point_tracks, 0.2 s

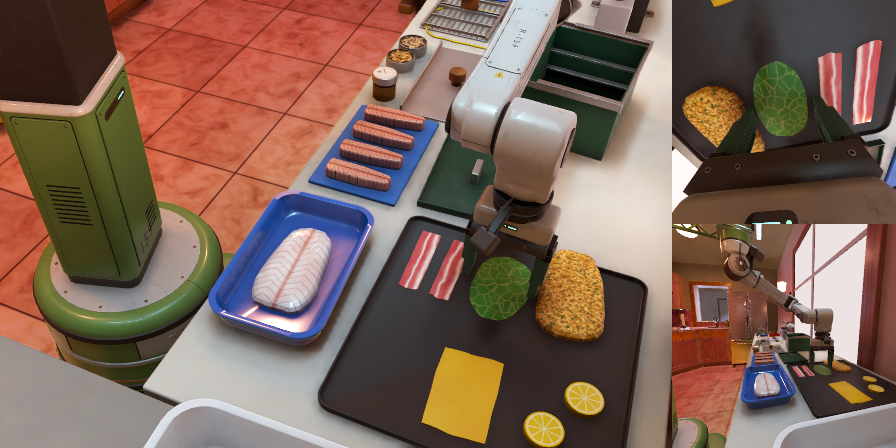R 221 66 912, -1 72 70, -89 -33 33, 79. Base. Camera 1559, 0 -72 -69
0: (517.9, 206.3, 0.828)
1: (537.0, 285.5, 0.895)
2: (465.4, 259.5, 0.928)
base: (0.000, 0.000, 0.000)

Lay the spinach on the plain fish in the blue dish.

0: (516.0, 213.1, 0.837)
1: (535.2, 291.3, 0.904)
2: (464.2, 265.4, 0.936)
